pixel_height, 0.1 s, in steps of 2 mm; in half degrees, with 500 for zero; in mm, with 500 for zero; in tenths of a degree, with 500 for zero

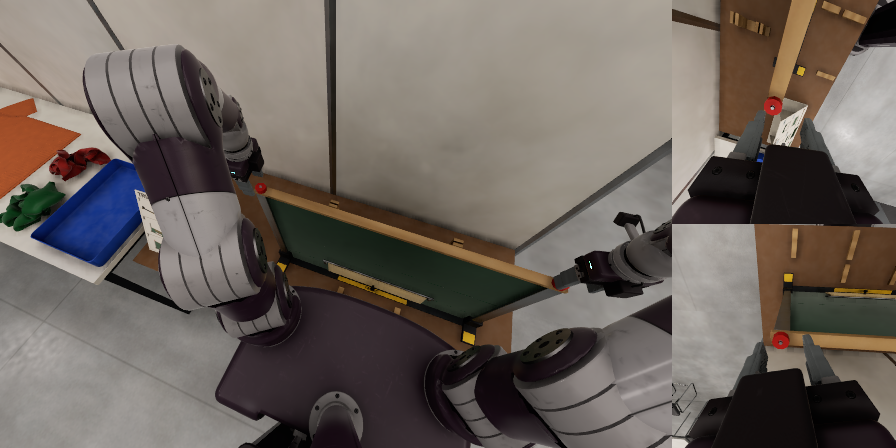R 513 546 170, 8 100 5, -99 8 14, 52. L -222 547 447, -3 100 9, -24 8 -97, 52. Base. Camera 1833, 0 87 50, 100 0 0

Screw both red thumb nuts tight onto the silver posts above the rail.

R576294648507503489500 L248188648513496503500 B500500500
